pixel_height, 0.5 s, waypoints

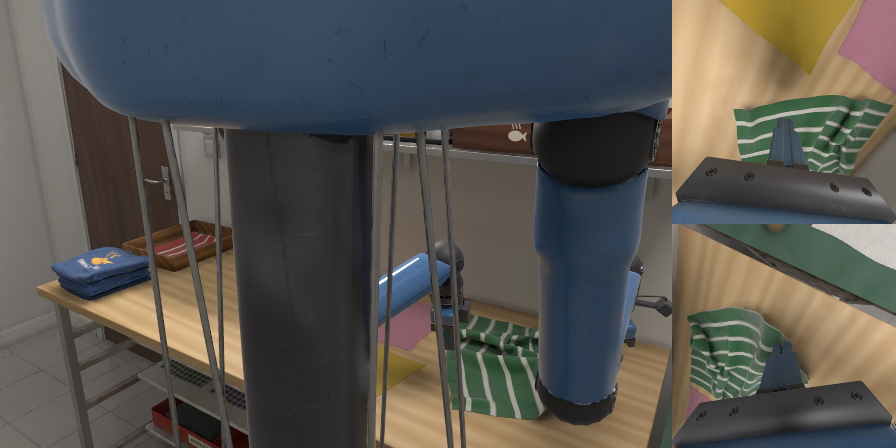R 519 583 940, 14 96 25, 1 25 -97, 2. L 234 610 1053, 13 97 23, 36 -26 90, 0. Base. Camera 724, -1 30 95, 100 2 0

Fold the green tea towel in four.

R605357140500500500499 L448342112500500500501 B500500500
